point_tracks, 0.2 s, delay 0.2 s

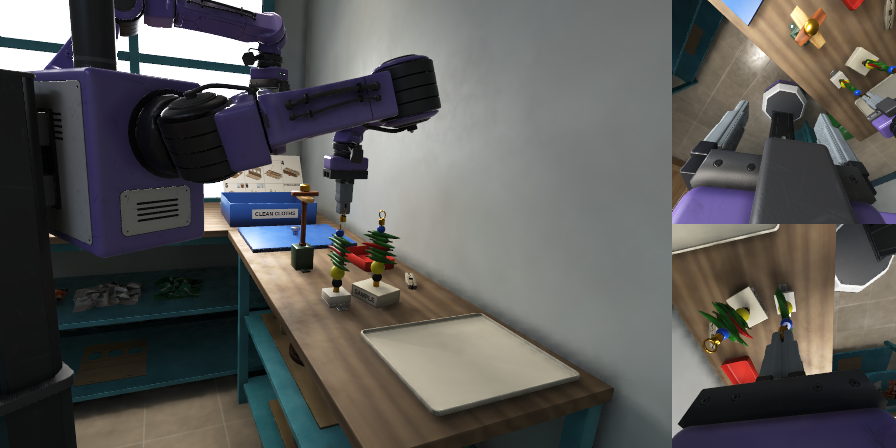R 17 -37 971, -6 97 23, -91 4 -40, 3. L -181 -285 1082, -6 97 23, 81 18 -56, 94. Base. Camera 426, 6 -97 -23
0: (345.4, 156.7, 0.943)
1: (346.4, 207.3, 0.975)
2: (337.5, 207.5, 0.966)
10: (268.1, 68.3, 1.055)
11: (282.8, 116.8, 1.050)
12: (252.1, 115.2, 1.114)
base: (0.000, 0.000, 0.000)

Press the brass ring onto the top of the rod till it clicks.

0: (343.3, 159.5, 0.945)
1: (343.8, 209.9, 0.977)
2: (336.0, 210.1, 0.969)
10: (268.3, 68.3, 1.055)
11: (283.0, 116.8, 1.051)
12: (252.3, 115.2, 1.114)
